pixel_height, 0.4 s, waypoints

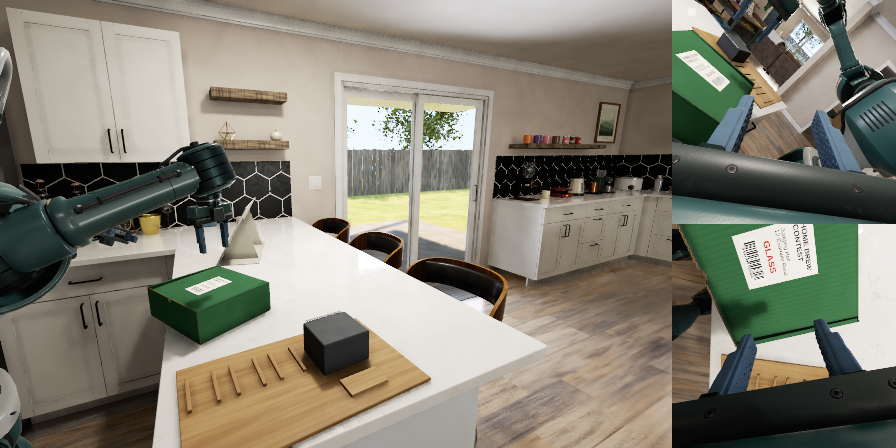R -352 236 861, 3 100 1, 60 -3 80, 60. L -680 226 962, 81 0 -59, -50 -52 -69, 60. Base. Camera 466, 0 20 98, 100 1 0

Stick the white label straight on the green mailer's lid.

done
